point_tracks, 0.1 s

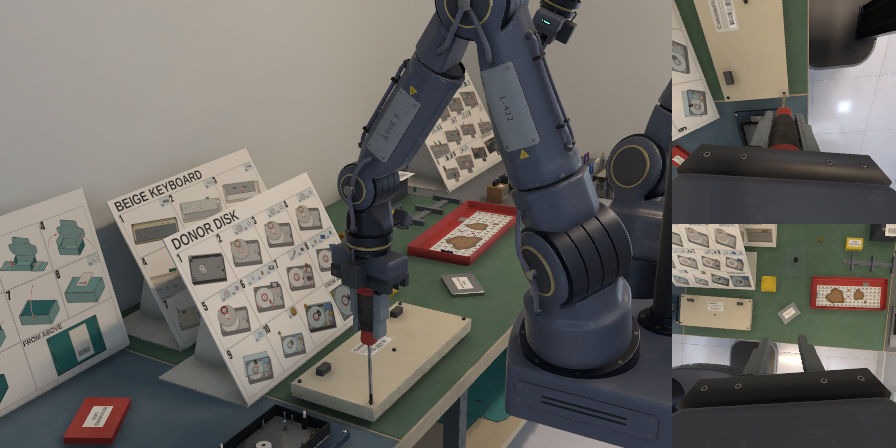R 351 -282 1617, -34 82 47, 39 -33 86, 38. L 50 151 1304, 2 94 34, 74 22 -64, 29. Base. Camera 754, -2 -94 -34
0: (554.3, 9.8, 1.561)
1: (521.5, 73.1, 1.592)
2: (528.1, 67.5, 1.642)
10: (368.1, 249.6, 1.263)
11: (381.3, 329.3, 1.288)
12: (356.4, 319.8, 1.320)
base: (0.000, 0.000, 0.000)

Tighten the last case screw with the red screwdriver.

0: (554.3, 9.7, 1.561)
1: (521.5, 73.1, 1.592)
2: (528.1, 67.5, 1.642)
10: (367.3, 251.4, 1.263)
11: (370.9, 328.9, 1.295)
12: (366.5, 323.2, 1.313)
